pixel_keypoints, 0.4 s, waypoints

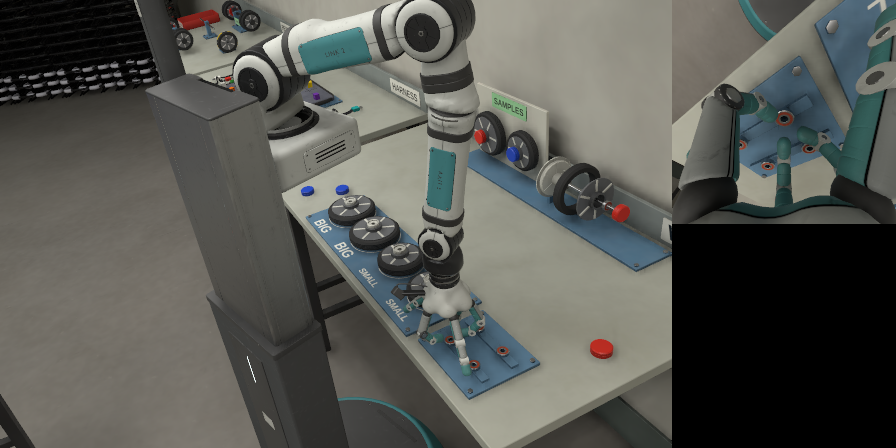R 241 236 1303, 17 83 52, 89 -35 28, 33, tips 0 -24 132, 113 -36 129, 14 19 132, -14 20 132, -113 -36 129. Base. Camera 957, -17 -83 -53

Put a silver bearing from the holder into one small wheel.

R609611509602683508625666510t500500500i499500500m500500500r500500500l499499499
